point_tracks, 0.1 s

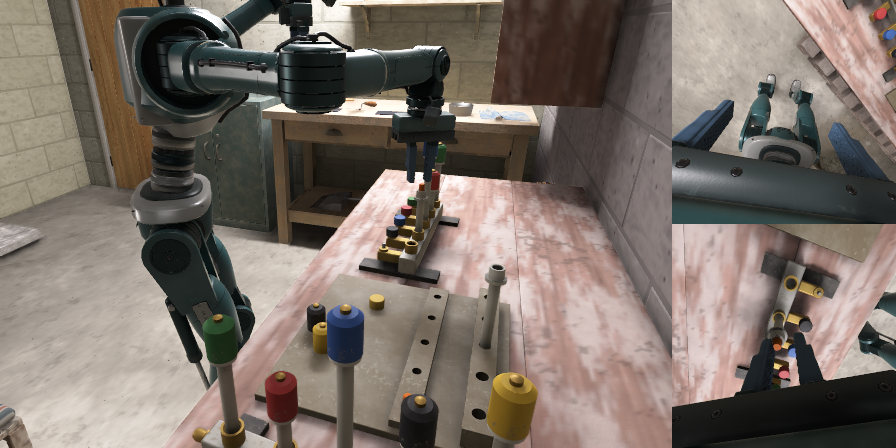R 165 -97 885, 0 91 41, -98 8 -17, 24. L -89 -407 1098, 0 92 40, 25 39 -89, 110. Base. Camera 458, 0 -92 -40
0: (423.1, 113.3, 0.835)
1: (428.6, 173.8, 0.889)
2: (407.7, 175.1, 0.881)
10: (297.0, 3.4, 1.049)
11: (303.8, 59.3, 1.040)
12: (294.4, 56.2, 1.155)
base: (0.000, 0.000, 0.000)

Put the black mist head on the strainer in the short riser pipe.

0: (410.5, 120.1, 0.803)
1: (422.1, 182.1, 0.858)
2: (389.8, 184.2, 0.847)
10: (297.0, 3.2, 1.049)
11: (303.8, 59.1, 1.040)
12: (294.4, 56.0, 1.155)
